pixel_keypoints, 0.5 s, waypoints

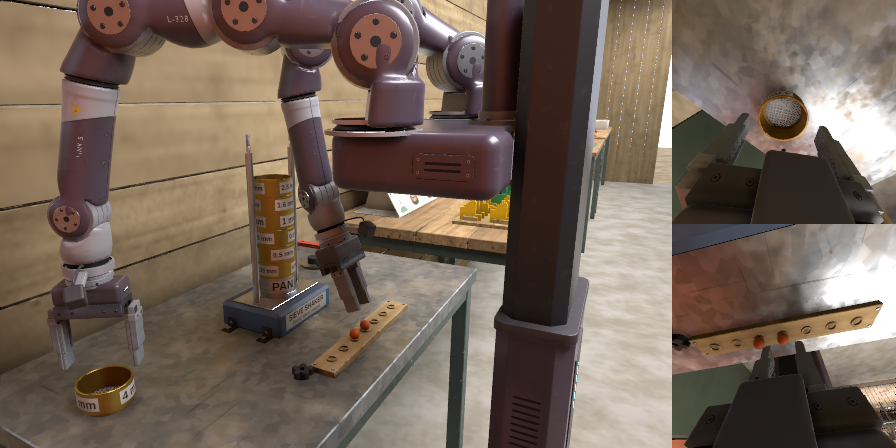R 42 151 953, 34 94 4, 51 -22 83, 32. L -356 201 743, 2 97 24, 100 -4 7, 94. Base. Camera 1210, -2 -97 -24

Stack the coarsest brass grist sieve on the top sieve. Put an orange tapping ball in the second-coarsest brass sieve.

R508559500522652500534637500 L259633513307737512232744512 B500500500
